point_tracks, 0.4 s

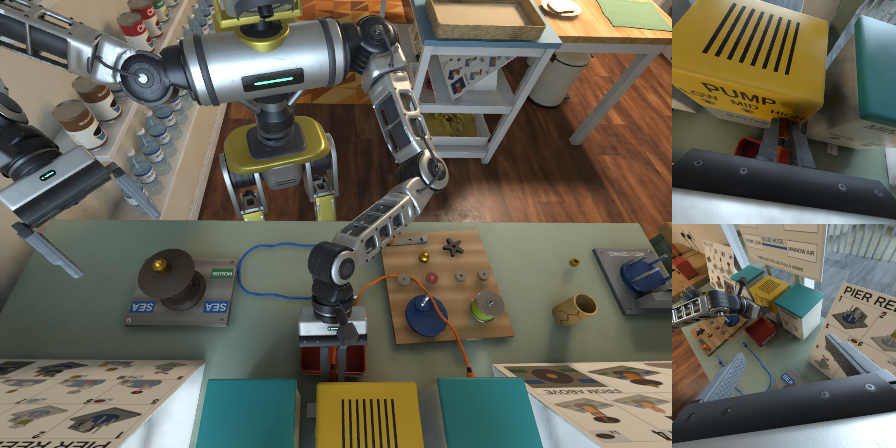R -310 21 468, 63 74 23, -61 65 -44, 110. L -5 264 583, 1 97 25, -100 2 -4, 15. Base. Camera 742, 3 -54 -84
0: (43.6, 171.4, 0.441)
1: (153.8, 208.4, 0.497)
2: (69.6, 271.1, 0.439)
10: (331.7, 312.2, 0.552)
11: (322.4, 374.2, 0.582)
12: (342.2, 373.6, 0.583)
base: (0.000, 0.000, 0.000)

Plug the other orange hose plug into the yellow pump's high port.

0: (43.0, 173.3, 0.440)
1: (153.5, 210.1, 0.496)
2: (69.3, 273.1, 0.439)
10: (331.5, 309.9, 0.556)
11: (318.2, 372.9, 0.582)
12: (345.9, 371.8, 0.585)
base: (0.001, 0.000, -0.001)
